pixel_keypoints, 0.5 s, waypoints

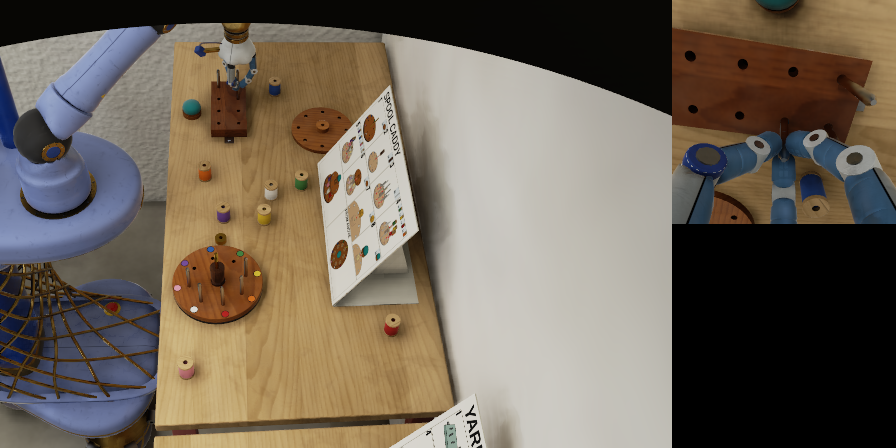R -252 -361 2101, -8 62 78, 28 -74 61, 5, tips 0 -11 147, 9 5 148, -10 5 147. Base. Camera 1512, 7 -62 -78

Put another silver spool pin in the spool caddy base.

R400220487400280489402274487t500510494i486492490m515492490 B500500500
